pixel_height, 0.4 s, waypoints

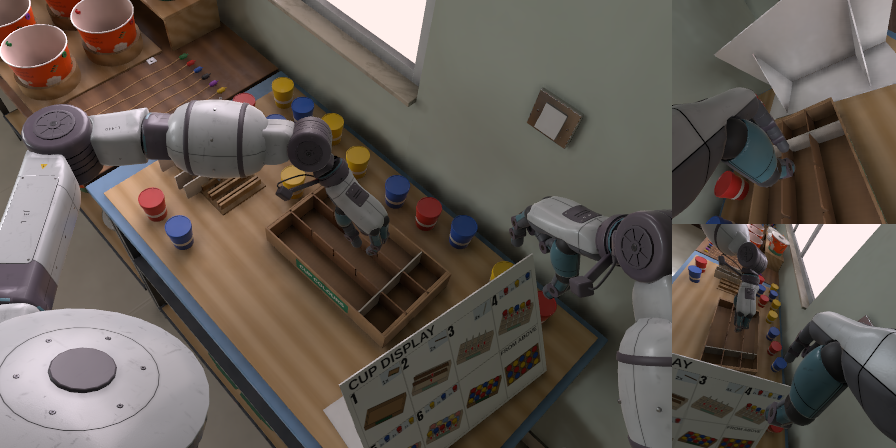R 323 779 440, 0 100 0, -37 0 93, 48, tips 22 11 153, 22 104 155, 8 55 93. L 83 1040 625, 11 99 -5, -84 12 53, 3, tips 21 -41 153, 24 -75 155, 9 -54 88. Camera 1169, 2 84 54, 100 -2 0

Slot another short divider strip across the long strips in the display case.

R534261390500500500499t500500500i500500500m500500500 L304204129500502501501t500500500i500499500m500500505
